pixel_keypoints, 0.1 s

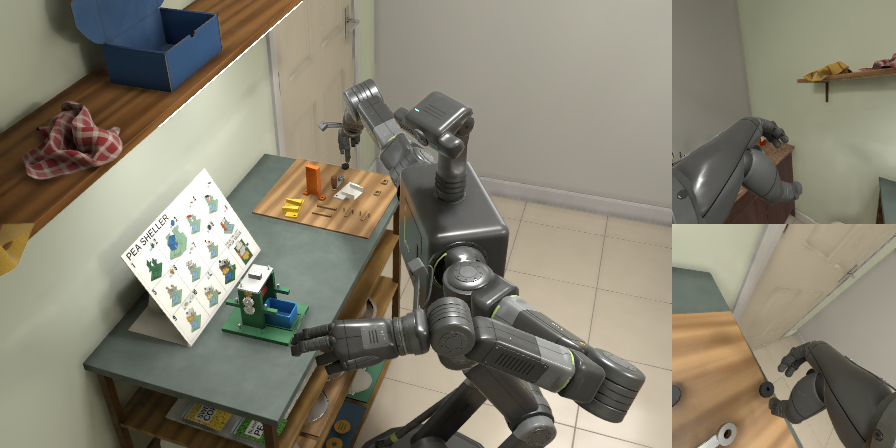R 34 -237 2537, 4 80 59, -17 -58 80, 40, tips 15 19 125, 23 74 125, 6 74 125, -10 40 66, -22 40 59. L -31 198 1205, -65 34 69, 75 10 66, 61, tips 15 -8 124, 24 -85 125, 6 -85 125, -10 -40 66, -21 -39 59. Base. Camera 1382, -3 -80 -59

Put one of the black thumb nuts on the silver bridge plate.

R508349499t500500500i500500500m500499500r500500499l500500500 L530653500500680501460680499t500500500i500500500m500500500r500500500l500500500
